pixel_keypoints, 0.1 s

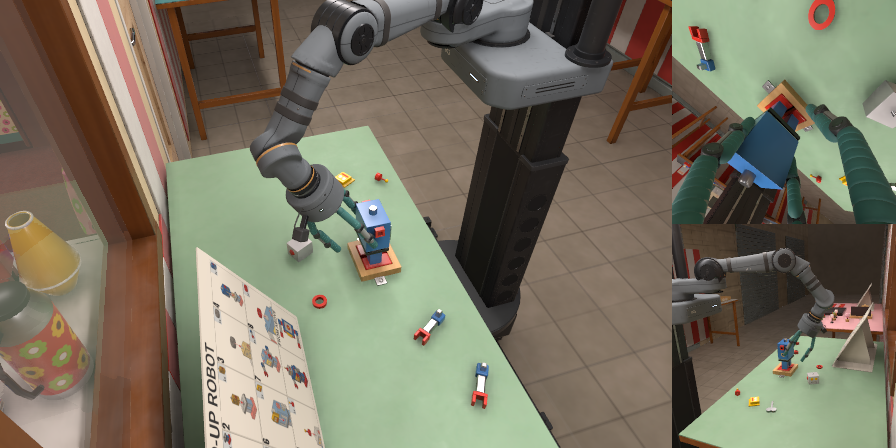R 44 24 1084, 51 50 70, -82 54 21, 89. Base. Camera 881, -3 -71 -71

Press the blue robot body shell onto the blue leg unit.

R491474503532505506506530498
